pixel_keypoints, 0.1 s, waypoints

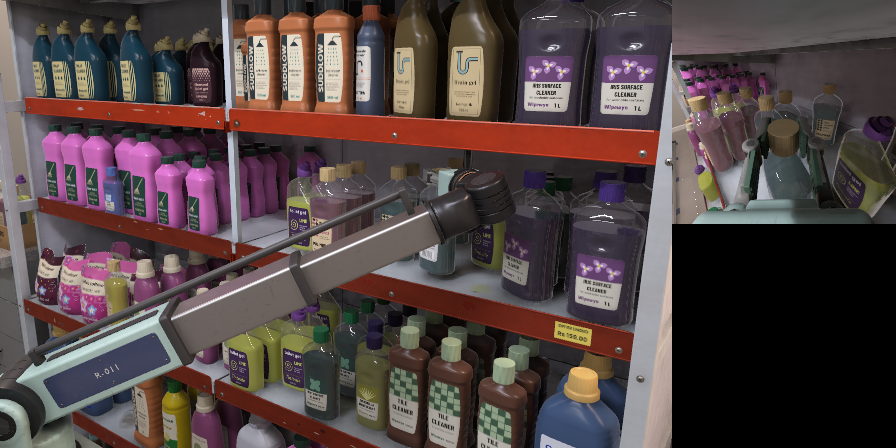R 206 -99 1237, -22 -24 94, 98 -6 21, 31. Base. Camera 1530, 0 -97 -25

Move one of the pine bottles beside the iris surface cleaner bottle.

R612444487595426496615427485 B500500500
